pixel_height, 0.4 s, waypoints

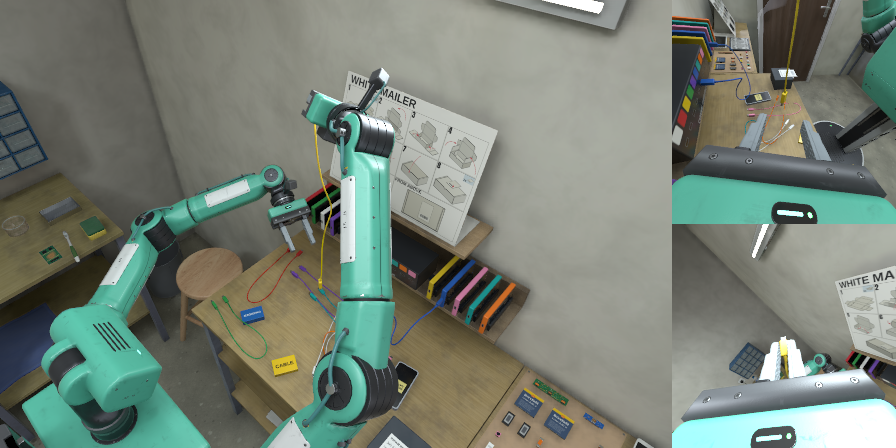R -39 442 809, -39 17 90, 81 53 25, 11. L -102 928 896, 40 47 -79, -89 1 -45, 51. Base. Camera 1256, -1 69 72, 100 1 0

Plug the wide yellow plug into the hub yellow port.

R317099814500500500489 L301243328500501500500 B500500500
